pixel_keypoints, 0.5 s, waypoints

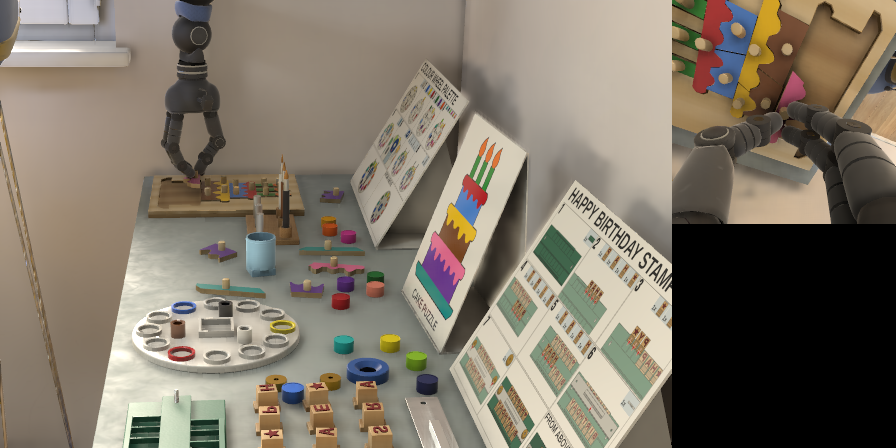R -287 -118 2252, -2 96 29, -90 10 -42, 1, tips 0 -13 176, 15 13 179, -15 8 176. Camera 648, 2 -95 -31

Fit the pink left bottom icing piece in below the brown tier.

R358333505363419504356420505t500504498i500494498m500501500
